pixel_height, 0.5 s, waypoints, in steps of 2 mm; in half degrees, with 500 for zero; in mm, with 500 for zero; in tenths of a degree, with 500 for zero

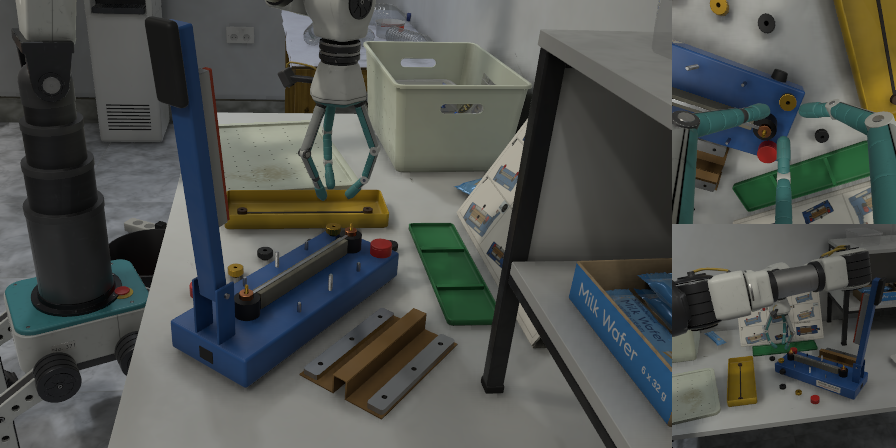R 16 446 997, 0 100 0, 73 0 69, 36, tips 0 -24 200, 21 12 199, -21 12 200. Base. Camera 1282, 2 45 89, 100 -4 0

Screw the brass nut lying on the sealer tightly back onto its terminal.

R334212395500464500499t500500500i500499500m501500500 B500500500
